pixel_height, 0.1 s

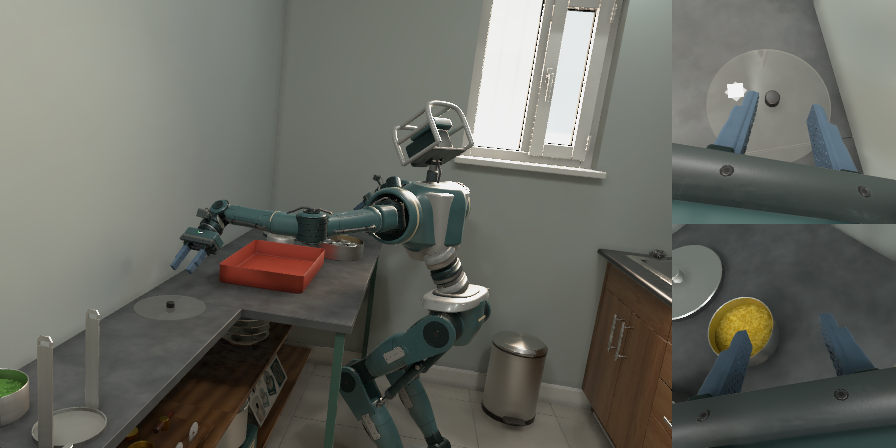R 155 389 2338, -56 64 54, 69 -2 73, 64. L -379 443 1409, -34 64 -69, -89 3 46, 46. Base. Camera 545, 2 20 98, 100 -10 0

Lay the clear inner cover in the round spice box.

R361208156 L174275080498493503500 B500500500
